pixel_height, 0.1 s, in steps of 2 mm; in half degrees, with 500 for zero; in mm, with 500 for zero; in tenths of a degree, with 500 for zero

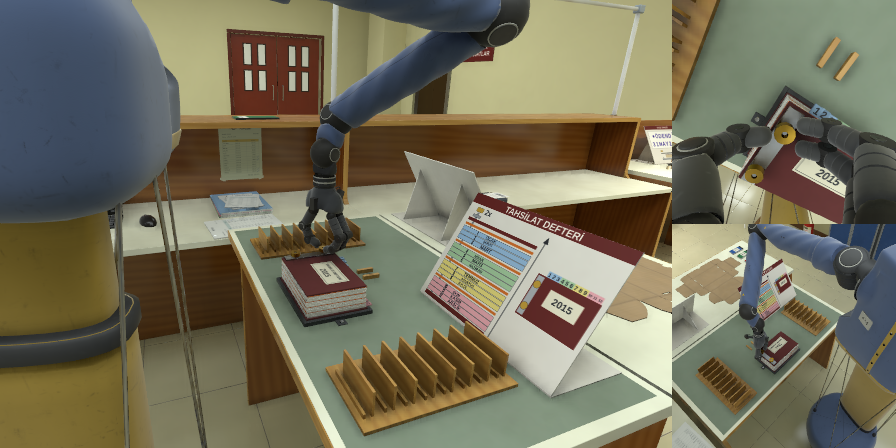R -23 442 1062, 0 100 -1, 78 -1 -62, 28, tips 0 -26 159, 15 24 160, -15 25 160. Base. Camera 1333, 1 33 94, 100 -3 0

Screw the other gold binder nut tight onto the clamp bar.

R322248445500451500500t500500500i500500500m500500500 B500500500
